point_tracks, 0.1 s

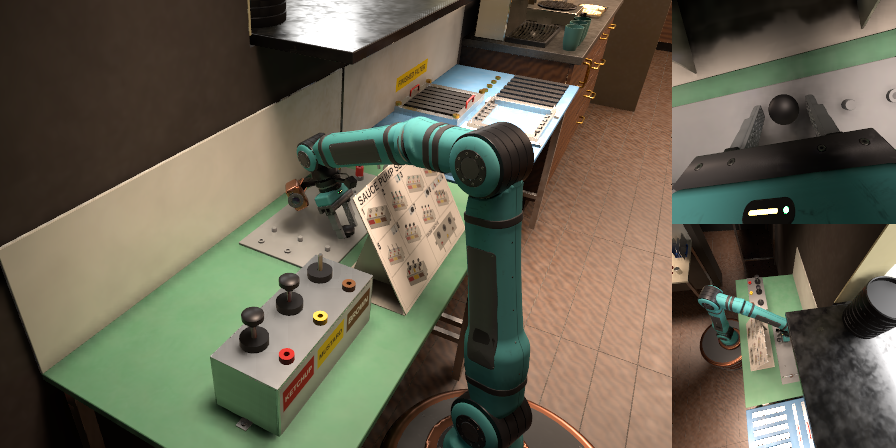R 30 12 1516, 36 88 31, -50 46 -74, 58. Base. Camera 1666, 3 -84 -54
0: (330.1, 187.4, 1.479)
1: (352.8, 220.7, 1.545)
2: (338.9, 234.2, 1.487)
base: (0.000, 0.000, 0.000)

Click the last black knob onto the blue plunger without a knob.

0: (329.9, 187.5, 1.479)
1: (349.2, 224.1, 1.531)
2: (342.4, 230.7, 1.502)
